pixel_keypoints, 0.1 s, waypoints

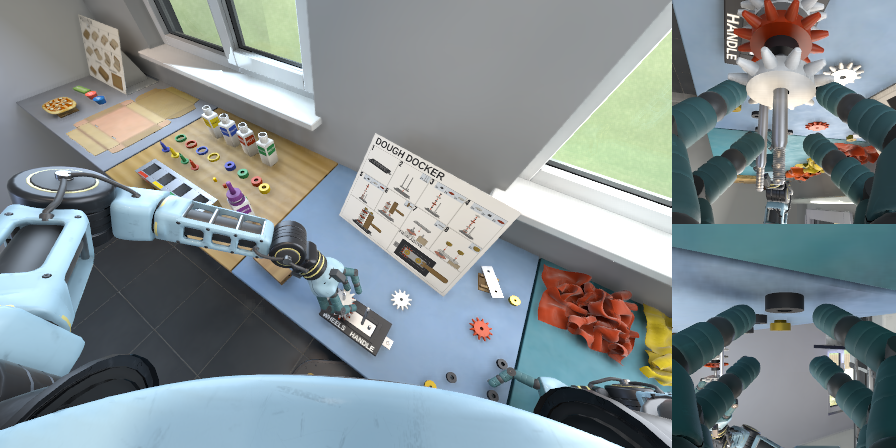R 374 396 542, -85 24 47, -8 82 -56, 32, tips 18 -24 131, 19 25 131, -19 25 131, -19 -24 131. L 31 176 562, 54 63 56, 35 -77 53, 39, tips 18 26 131, 19 -29 131, -19 -21 130, -19 21 130. Base. Camera 703, 0 -56 -83

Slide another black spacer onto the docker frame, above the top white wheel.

R725763507655738502661772512t500505500i500496500m500496500r500504500 L483575524514599515509625530t500496499i500508498m500501500r500500500 B500500500
